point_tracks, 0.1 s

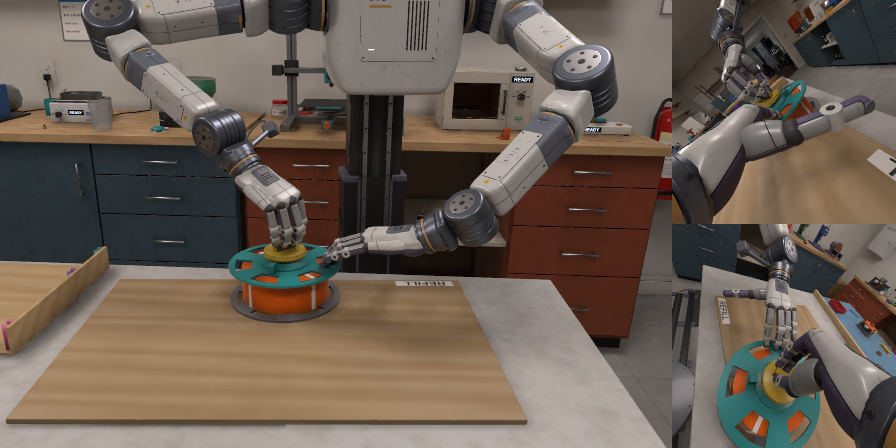R -80 23 1017, 18 90 40, 76 14 -64, 7, tips 15 34 125, 21 57 126, 4 55 125, -13 52 122, -28 53 109. L 48 97 1010, -40 83 39, 88 47 -9, 87, tips 120 -12 55, 21 -112 122, 1 -117 122, -14 -120 116, -34 -118 92. Base. Camera 1280, 1 -94 -33
0: (275.2, 173.1, 0.969)
1: (284.5, 234.9, 1.026)
2: (295.4, 237.2, 1.008)
3: (0.015, 0.034, 0.125)
4: (0.021, 0.057, 0.126)
5: (0.004, 0.055, 0.125)
6: (-0.013, 0.052, 0.122)
7: (-0.028, 0.053, 0.109)
10: (392.6, 222.0, 0.963)
11: (389.3, 292.8, 1.005)
12: (335.9, 263.7, 1.014)
13: (0.120, -0.012, 0.055)
14: (0.021, -0.112, 0.122)
15: (0.001, -0.117, 0.122)
16: (-0.014, -0.120, 0.116)
17: (-0.034, -0.118, 0.092)
base: (0.000, 0.000, 0.000)

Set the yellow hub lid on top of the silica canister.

0: (274.6, 174.2, 0.970)
1: (287.1, 236.7, 1.022)
2: (293.5, 238.9, 1.007)
3: (0.014, 0.049, 0.120)
4: (0.021, 0.048, 0.122)
5: (0.004, 0.053, 0.124)
6: (-0.012, 0.049, 0.120)
10: (390.8, 225.6, 0.965)
11: (386.4, 294.3, 1.008)
12: (339.8, 270.7, 1.017)
14: (0.022, -0.110, 0.122)
15: (0.002, -0.107, 0.125)
16: (-0.013, -0.119, 0.116)
